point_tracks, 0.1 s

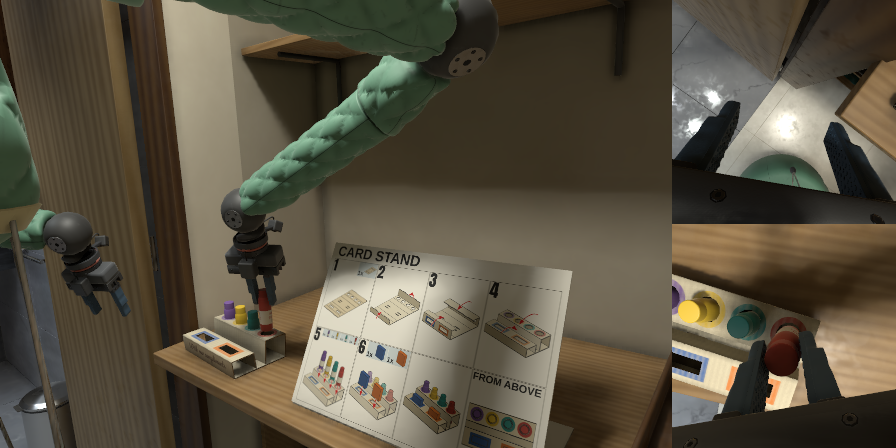R -154 158 1021, 12 89 44, 96 1 -29, 26. L -515 194 1087, 16 84 52, 96 0 -30, 71. Base. Camera 464, -6 -98 -18
0: (252.0, 248.3, 0.968)
1: (253.5, 296.3, 1.027)
2: (273.1, 297.5, 1.014)
10: (86.3, 266.3, 1.024)
11: (125.7, 309.0, 1.073)
12: (93.1, 307.0, 1.100)
base: (0.000, 0.000, 0.000)

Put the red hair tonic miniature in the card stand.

0: (253.2, 252.7, 0.971)
1: (255.1, 300.5, 1.029)
2: (272.9, 301.7, 1.017)
10: (86.5, 266.4, 1.025)
11: (125.8, 309.0, 1.074)
12: (93.2, 307.0, 1.100)
